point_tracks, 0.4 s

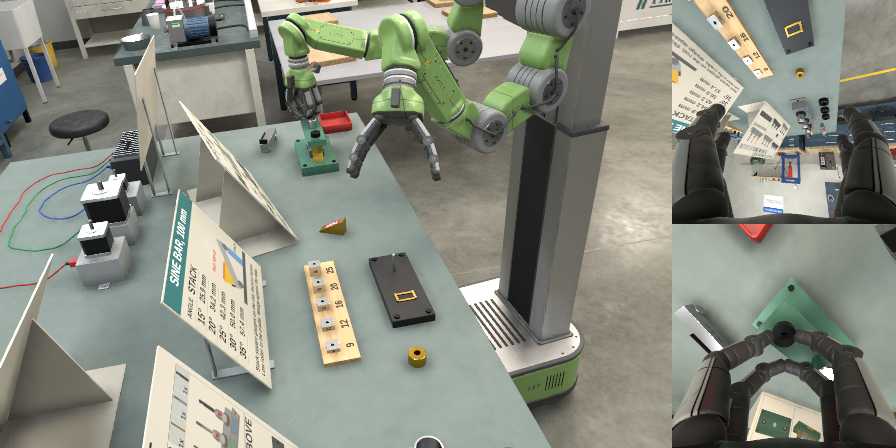R -96 -333 1677, 8 84 53, 81 26 -53, 20, tips 18 -18 146, 18 18 146, -18 5 141, -18 -4 141. L 103 -96 977, -8 99 -11, 97 5 -23, 126, tips 18 74 147, 18 -74 147, -18 -74 147, -18 74 147. Base. Camera 737, -8 -84 -54
0: (299.2, 75.5, 1.613)
1: (298.7, 113.2, 1.688)
2: (308.8, 115.2, 1.667)
3: (0.018, -0.018, 0.146)
4: (0.018, 0.018, 0.146)
5: (-0.018, 0.005, 0.141)
6: (-0.018, -0.004, 0.141)
10: (397.3, 104.4, 0.990)
11: (434.5, 170.6, 0.961)
12: (352.9, 168.3, 0.994)
13: (0.018, 0.074, 0.147)
14: (0.018, -0.074, 0.147)
15: (-0.018, -0.074, 0.147)
16: (-0.018, 0.074, 0.147)
base: (0.000, 0.000, 0.000)

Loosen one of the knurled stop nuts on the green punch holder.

0: (305.0, 75.1, 1.611)
1: (305.6, 114.5, 1.673)
2: (313.3, 112.9, 1.678)
3: (0.018, 0.016, 0.127)
4: (0.018, -0.029, 0.114)
5: (-0.018, -0.026, 0.119)
6: (-0.018, 0.027, 0.118)
10: (397.4, 104.0, 0.990)
11: (434.6, 170.2, 0.960)
12: (353.0, 167.9, 0.994)
